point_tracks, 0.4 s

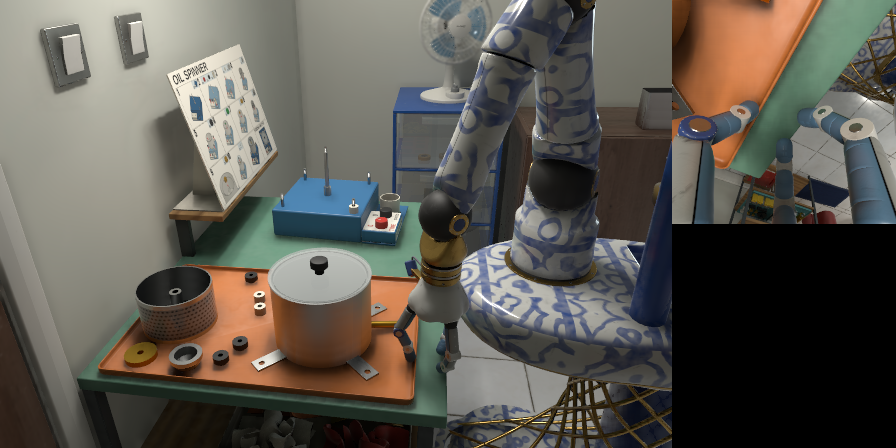R 159 212 853, 2 90 44, 98 6 -16, 39, tips 0 -36 150, 20 12 146, -20 12 147. Base. Camera 594, -4 -90 -44
0: (438.1, 291.9, 0.800)
1: (414.8, 352.2, 0.858)
2: (451.8, 355.8, 0.848)
3: (0.000, -0.036, 0.150)
4: (0.020, 0.012, 0.146)
5: (-0.020, 0.012, 0.147)
base: (0.000, 0.000, 0.000)

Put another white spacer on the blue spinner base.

0: (458.4, 297.2, 0.787)
1: (439.5, 358.7, 0.844)
2: (466.4, 361.0, 0.837)
3: (0.000, -0.010, 0.141)
4: (0.020, 0.012, 0.147)
5: (-0.021, 0.012, 0.147)
base: (0.000, 0.000, 0.001)
